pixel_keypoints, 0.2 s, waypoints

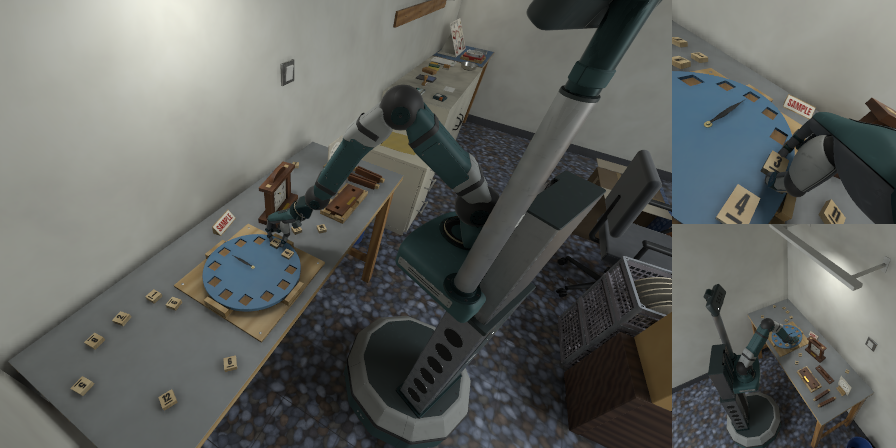R -203 56 1081, -20 84 50, -87 -39 31, 15, tips 15 25 124, 15 65 125, 7 45 63. Base. Camera 847, 9 -73 -68

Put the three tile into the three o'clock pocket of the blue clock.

R444478499445528498434519501t500498500i500502500m500500500 B500500500
